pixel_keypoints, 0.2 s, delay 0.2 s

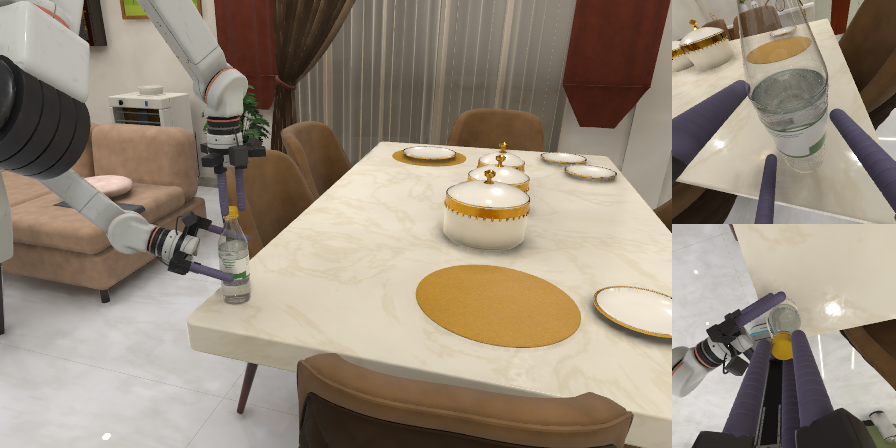R -221 -35 1009, -1 93 37, 96 -9 25, 30. L -222 91 1073, 95 30 6, -6 37 -93, 107. Camera 561, 0 -93 -37

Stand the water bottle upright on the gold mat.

R399372490394460492412457489 L318510488360561493377523493
